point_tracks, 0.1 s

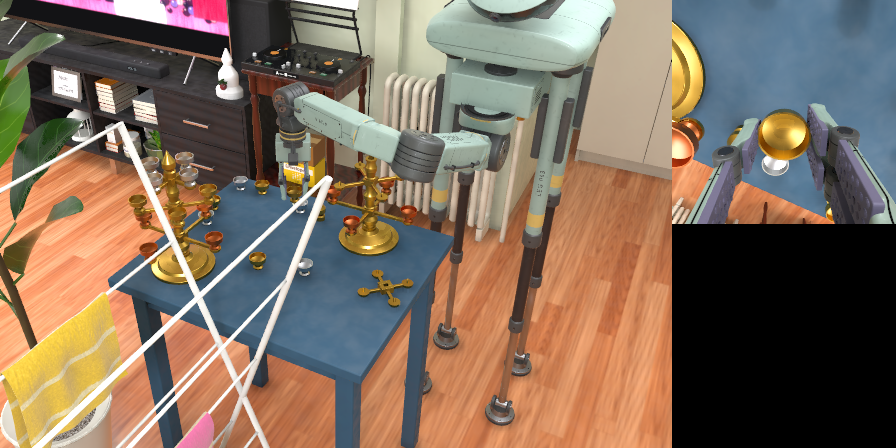R -105 -87 1766, -1 83 56, -100 2 -4, 38. Base. Camera 1044, 0 -83 -56
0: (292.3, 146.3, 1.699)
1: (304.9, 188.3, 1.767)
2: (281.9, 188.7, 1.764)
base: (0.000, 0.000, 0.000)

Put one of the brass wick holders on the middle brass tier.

0: (304.7, 131.2, 1.660)
1: (310.1, 174.9, 1.727)
2: (301.5, 175.1, 1.726)
